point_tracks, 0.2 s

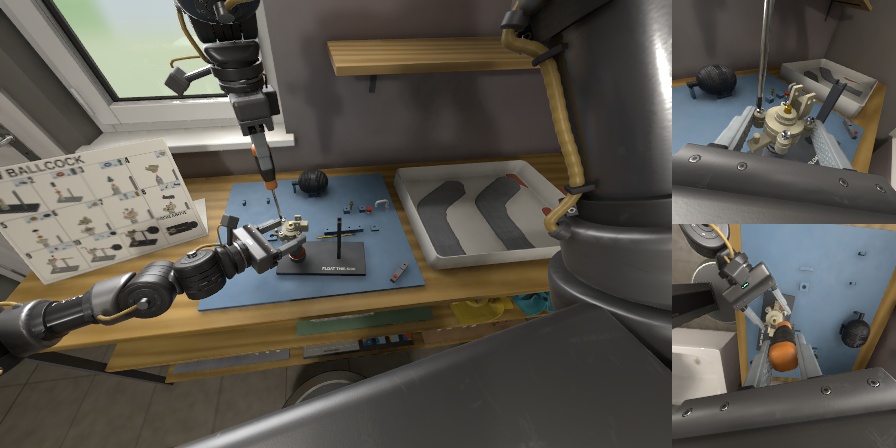R -137 -125 423, 0 65 76, -42 -69 59, 28. L -112 16 554, 70 -38 61, 70 54 -47, 72. Base. Head -16 50. Camera 1398, 0 -65 -76
0: (242.1, 85.5, 0.332)
1: (265.3, 163.4, 0.408)
2: (259.5, 150.2, 0.437)
10: (243.9, 251.7, 0.481)
11: (301.5, 240.4, 0.533)
12: (279.0, 219.7, 0.575)
base: (0.000, 0.000, 0.000)
head: (-0.280, 0.865)

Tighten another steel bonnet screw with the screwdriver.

0: (242.1, 85.8, 0.333)
1: (266.0, 158.4, 0.420)
2: (258.7, 154.8, 0.428)
10: (243.8, 251.8, 0.482)
11: (299.9, 239.5, 0.536)
12: (279.9, 221.1, 0.574)
